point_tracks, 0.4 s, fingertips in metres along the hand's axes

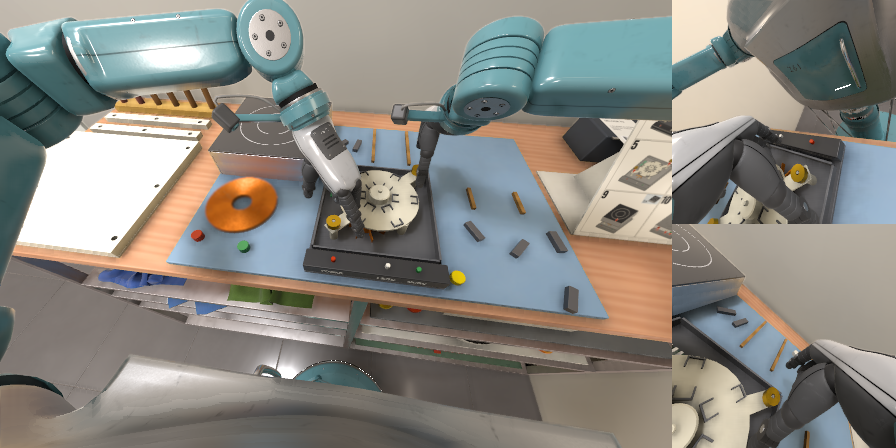R 170 -127 450, 0 57 82, 21 -80 56, 71, tips 15 -12 123, 16 105 124, 6 43 75. L -6 -21 366, -1 57 82, -73 -57 39, 72, tips 15 12 123, 15 -106 123, 6 -44 75. Base. Camera 391, 0 -57 -82
0: (443.1, 98.0, 0.351)
1: (419.6, 175.1, 0.424)
2: (419.6, 145.7, 0.475)
3 thumb: (0.015, -0.012, 0.123)
4 index: (0.016, 0.105, 0.124)
5 middle: (0.006, 0.043, 0.075)
10: (330.8, 147.7, 0.267)
11: (312.3, 195.4, 0.384)
12: (352.7, 226.0, 0.348)
13 thumb: (0.015, 0.012, 0.123)
14 index: (0.015, -0.106, 0.123)
15 middle: (0.006, -0.044, 0.075)
base: (0.000, 0.000, 0.000)

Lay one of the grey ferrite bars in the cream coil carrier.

3 thumb: (0.016, -0.012, 0.123)
4 index: (0.016, 0.106, 0.124)
10: (330.8, 142.1, 0.261)
11: (311.9, 192.3, 0.377)
12: (353.0, 223.2, 0.342)
